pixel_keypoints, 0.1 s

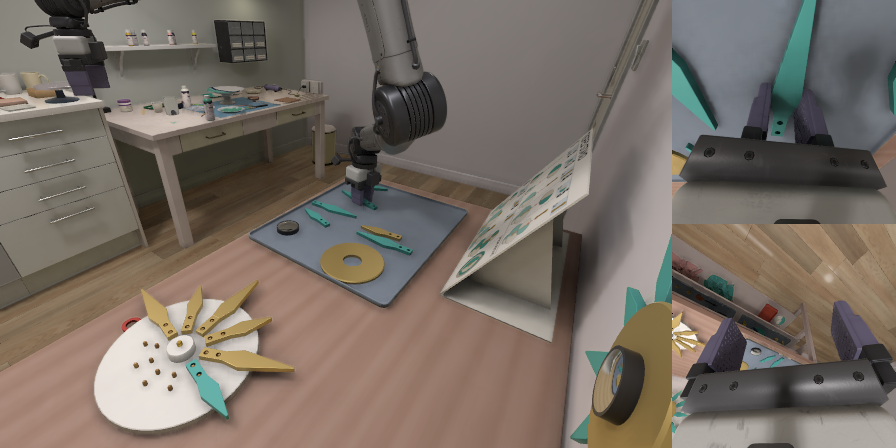R -578 -326 774, -2 86 52, -23 -51 83, 94. L 77 -76 964, -2 86 52, 77 -32 56, 28. Base. Camera 451, 2 -86 -52

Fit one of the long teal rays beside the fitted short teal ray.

L528396492528453485522457501 B500500500
